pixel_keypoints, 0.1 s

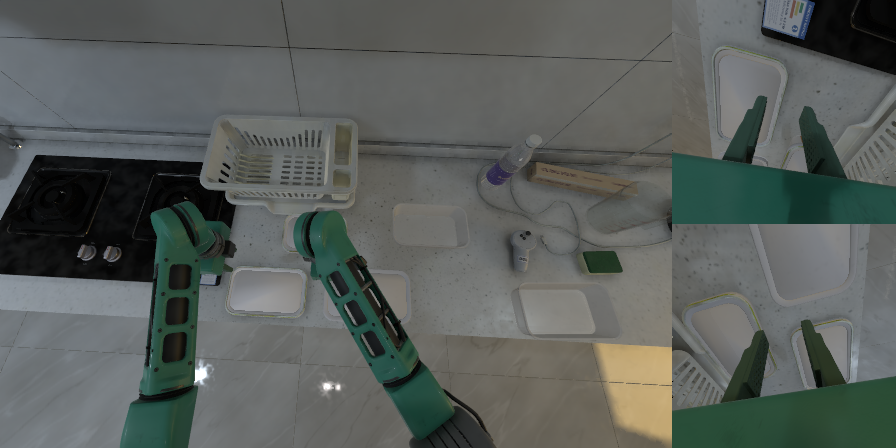R -26 106 701, 0 36 93, -6 93 -36, 42. L -275 94 706, 0 36 93, 6 -93 35, 41. Base. Camera 1636, 0 -36 -93

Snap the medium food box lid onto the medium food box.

R475568508480564506477600506 L361559508385557507380591506 B500500500
